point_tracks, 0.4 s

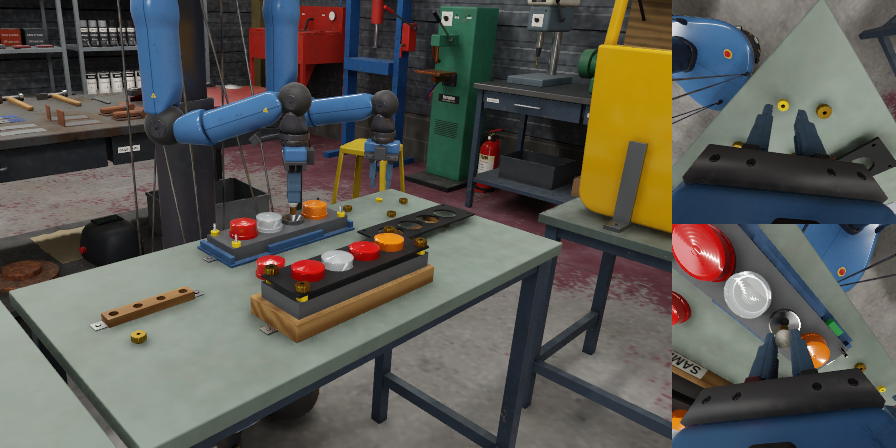R -100 -67 1369, -4 93 35, -15 -36 92, 21. L 126 -115 1651, -2 94 35, 98 9 -18, 32. Base. Camera 525, 3 -94 -35
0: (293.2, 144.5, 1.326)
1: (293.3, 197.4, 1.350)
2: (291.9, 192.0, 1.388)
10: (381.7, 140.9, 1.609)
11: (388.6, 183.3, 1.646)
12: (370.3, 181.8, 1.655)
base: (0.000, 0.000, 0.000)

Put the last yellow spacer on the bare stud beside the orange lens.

0: (292.5, 154.2, 1.336)
1: (292.4, 205.9, 1.364)
2: (291.3, 201.5, 1.393)
10: (380.8, 153.5, 1.619)
11: (387.7, 195.4, 1.657)
12: (369.5, 193.8, 1.666)
